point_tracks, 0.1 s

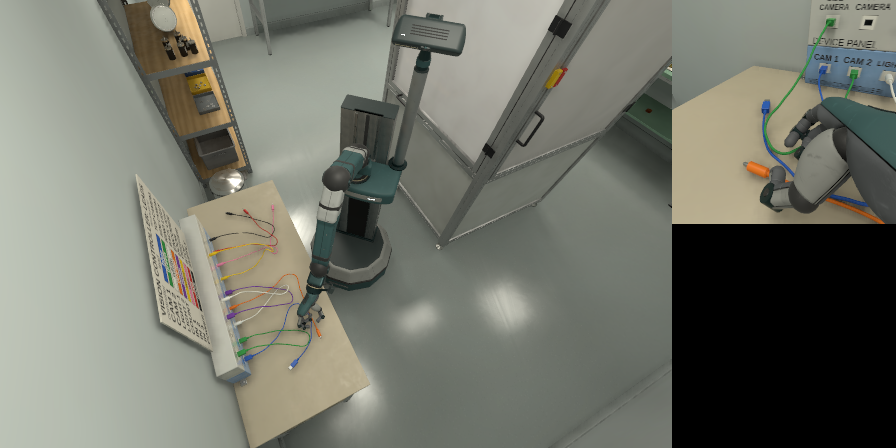R -87 404 1224, 33 88 33, -86 43 -28, 17, tips 17 25 106, 17 70 108, 7 43 74. Base. Camera 1283, 1 -54 -84
0: (302.0, 300.4, 1.184)
1: (317.1, 322.1, 1.229)
2: (309.0, 326.9, 1.218)
3: (0.017, 0.025, 0.106)
4: (0.017, 0.070, 0.108)
5: (0.007, 0.043, 0.074)
base: (0.000, 0.000, 0.000)

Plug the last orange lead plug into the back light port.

0: (301.9, 300.6, 1.183)
1: (317.1, 322.2, 1.228)
2: (308.8, 327.1, 1.218)
3: (0.017, 0.024, 0.106)
5: (0.007, 0.044, 0.073)
